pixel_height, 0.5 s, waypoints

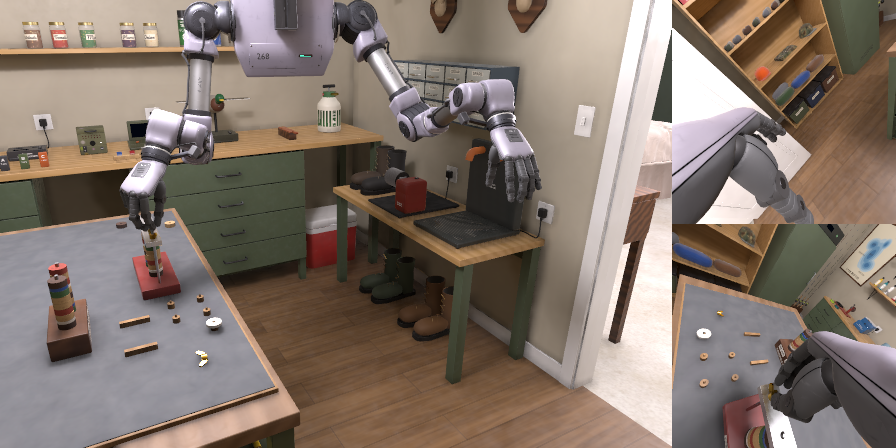R -411 394 1028, -1 100 1, -30 1 -95, 12, tips 15 31 124, 21 56 124, 5 61 125, -11 40 61, -27 38 55. L 381 330 1083, 0 100 0, -21 0 98, 96, tips 15 12 123, 26 -105 124, 5 -106 125, -16 -106 122, -40 -102 103. Base. Camera 584, 0 36 93, 100 0 0

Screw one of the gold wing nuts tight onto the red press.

R152221191500367499509t500497500i501509501m500504500r500500505l500500504 L501188254 B500500500
